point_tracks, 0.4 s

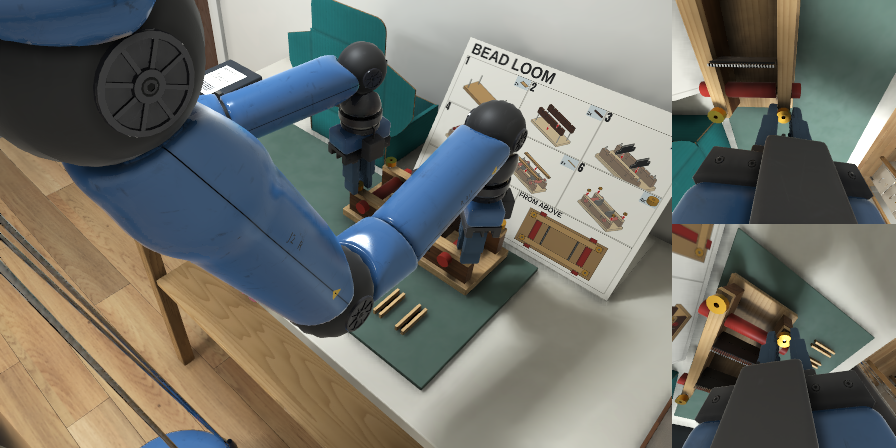R 207 40 879, 1 72 69, 0 69 -72, 19. L 40 -74 999, 0 72 70, -81 41 -42, 20. Base. Camera 734, -1 -72 -69
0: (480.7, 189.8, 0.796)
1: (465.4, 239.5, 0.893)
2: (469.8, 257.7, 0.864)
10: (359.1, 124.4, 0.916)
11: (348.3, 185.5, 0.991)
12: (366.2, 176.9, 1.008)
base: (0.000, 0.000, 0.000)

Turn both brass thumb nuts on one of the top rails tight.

0: (478.9, 190.6, 0.792)
1: (464.9, 244.7, 0.882)
2: (467.0, 254.1, 0.868)
10: (356.4, 125.2, 0.912)
11: (349.2, 182.5, 0.995)
12: (360.5, 182.1, 0.995)
